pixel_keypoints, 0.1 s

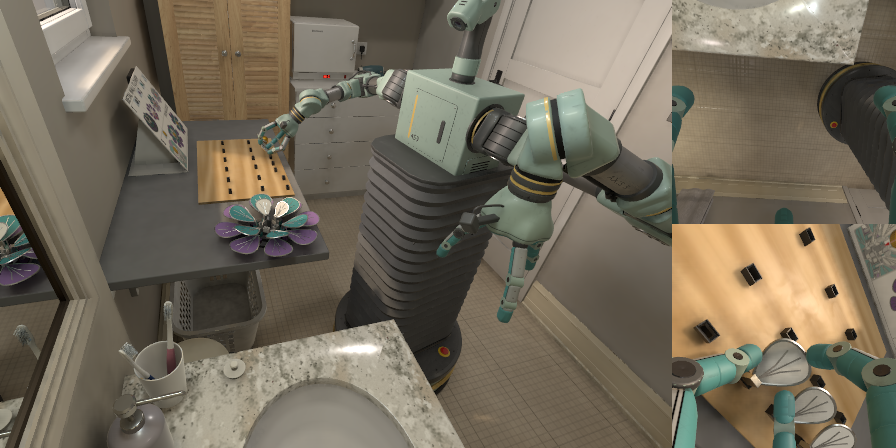R -268 -303 1394, -73 65 21, -57 -75 35, 41, tips 0 -28 147, 24 14 147, -25 15 147. L 246 78 567, -9 81 58, -79 -41 45, 142, tips 0 82 147, 71 -41 147, -71 -41 147. Base. Camera 645, 9 -81 -58

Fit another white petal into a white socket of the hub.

R452351500435392500427376500t500500500i500500500m500500500 B500500500
